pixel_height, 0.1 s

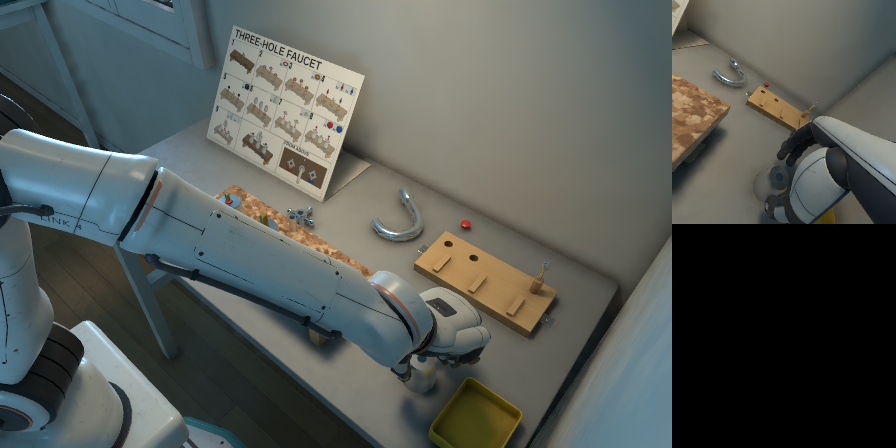R 136 707 419, -1 100 1, 76 0 65, 62, tips 21 25 177, 34 109 178, 9 108 178, -14 57 94, -30 55 84. Base. Camera 777, 0 70 71, 100 1 0

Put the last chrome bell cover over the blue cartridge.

R421357064500500500499t500500500i500500500l500500500 B500500500
